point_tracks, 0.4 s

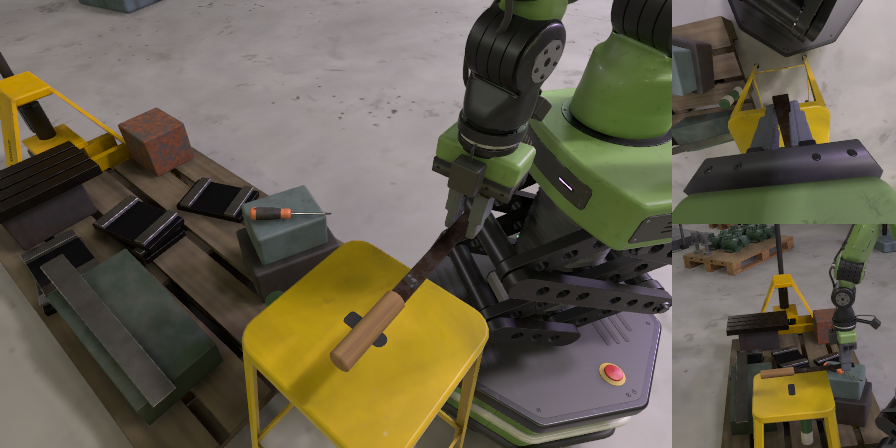R 167 -4 536, 2 70 71, 76 45 -47, 19. Camera 1056, -2 -71 -71
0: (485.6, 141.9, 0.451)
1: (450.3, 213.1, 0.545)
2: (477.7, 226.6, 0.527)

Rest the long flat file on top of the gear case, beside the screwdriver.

0: (460.6, 114.6, 0.482)
1: (436.7, 189.9, 0.571)
2: (449.5, 196.4, 0.561)
